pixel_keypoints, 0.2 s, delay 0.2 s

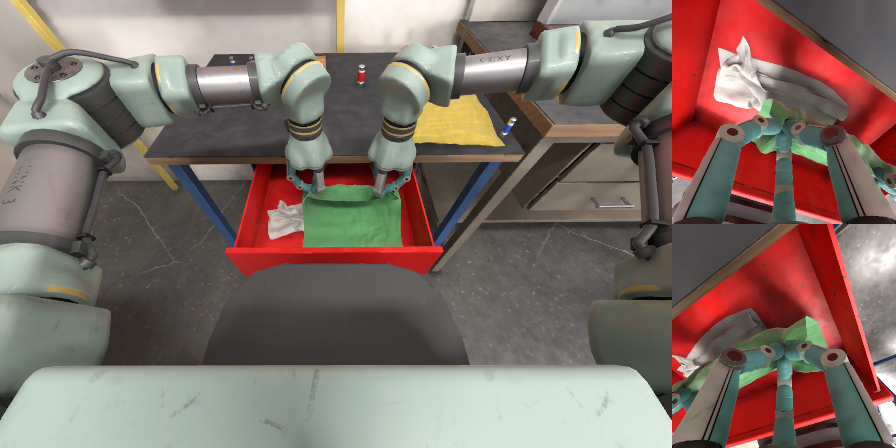R 112 -84 551, 0 56 83, 50 72 -49, 3, tips 0 -9 144, 7 5 143, -8 6 143. L -54 -86 555, 0 57 82, 50 -72 49, 0, tips 0 7 144, 10 -6 144, -5 -3 143. Base. Head 0 55. Camera 1185, -1 -56 -83

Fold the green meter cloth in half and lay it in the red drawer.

R555384515544442511548448518t500511494i489493492m511493492 L471383514478443510475448517t500489494i487507492m512507492 B500500500
